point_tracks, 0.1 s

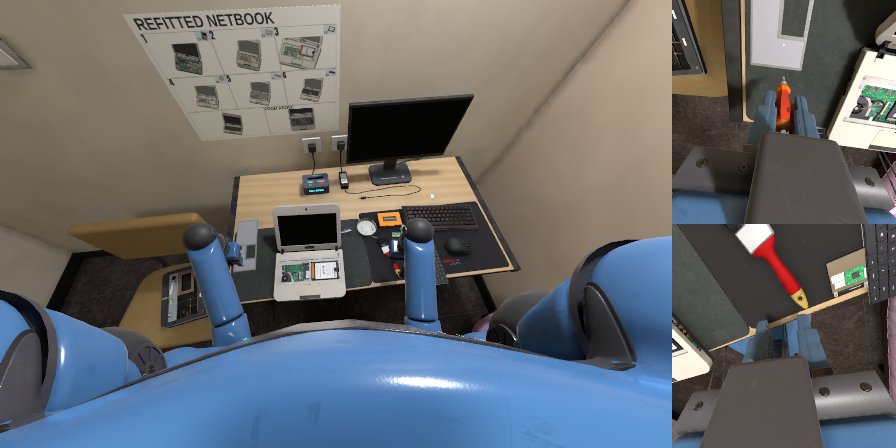R 216 132 794, 0 50 87, 99 9 -5, 30. L -342 127 773, -1 42 91, 100 -5 4, 20. Base. Head -5 60. Camera 1614, 0 -50 -87
0: (406.3, 246.9, 0.690)
1: (389.8, 260.2, 0.795)
2: (404.1, 261.6, 0.793)
10: (218.3, 249.3, 0.664)
11: (240.4, 260.0, 0.774)
12: (228.5, 260.7, 0.772)
base: (0.000, 0.000, 0.000)
head: (-0.081, 1.051)

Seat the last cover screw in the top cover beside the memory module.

0: (406.7, 247.0, 0.690)
1: (390.0, 260.2, 0.795)
2: (404.3, 261.6, 0.793)
10: (218.6, 249.3, 0.664)
11: (237.6, 260.1, 0.773)
12: (231.6, 260.5, 0.772)
base: (0.001, 0.042, 0.000)
